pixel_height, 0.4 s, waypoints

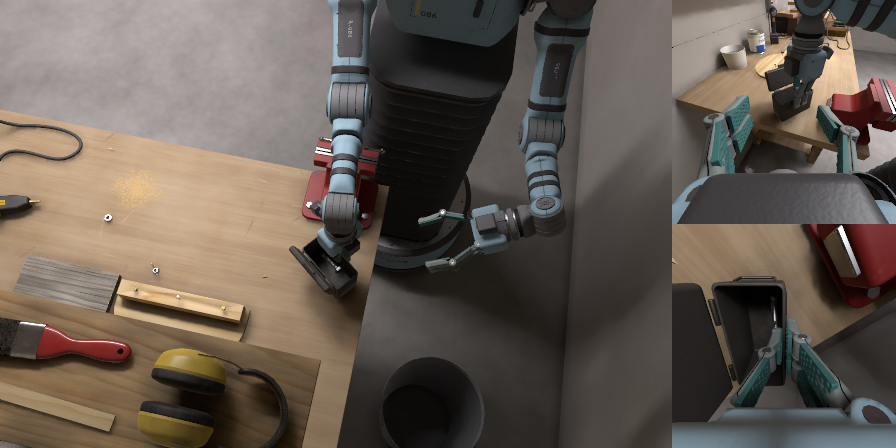R 21 1261 443, 2 100 -2, 77 0 64, 3. L 200 1129 420, -93 34 -12, -12 0 99, 84. Camera 1329, 1 93 38, 100 -1 0

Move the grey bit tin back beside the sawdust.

R336249086500500500497 L429242201
